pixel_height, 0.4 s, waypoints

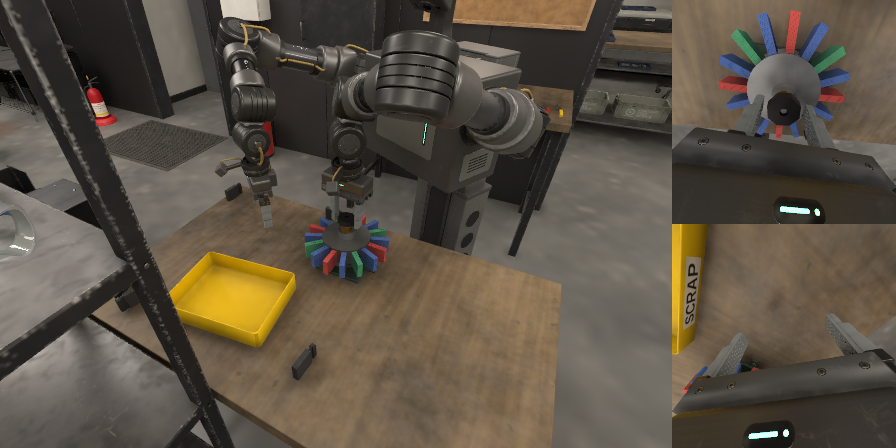R -201 548 790, 0 100 0, -35 0 94, 110. L 20 507 695, 0 100 0, -82 0 57, 54. Base. Camera 641, -1 60 80, 100 1 0

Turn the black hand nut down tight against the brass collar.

R263210093 L346218134500477500477 B500500500
